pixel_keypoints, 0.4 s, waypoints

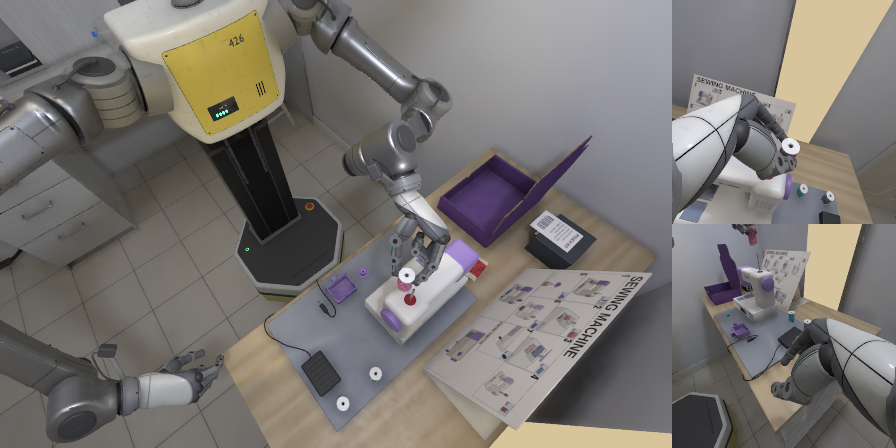R -282 295 708, 22 -10 97, 96 20 -19, 17, tips 15 27 134, 16 74 135, 6 47 80, -11 43 71. L 132 90 576, -28 92 26, -90 -35 28, 12, tips 15 -30 134, 17 -67 136, 7 -48 67, -11 -46 60. Base. Camera 901, -8 -50 -86

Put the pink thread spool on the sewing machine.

R334745500366693500380700500t500500500i500500500m500500500r500500500 L605488513576576509587582515t502482495i502517495m500500500r500500500 B500500500
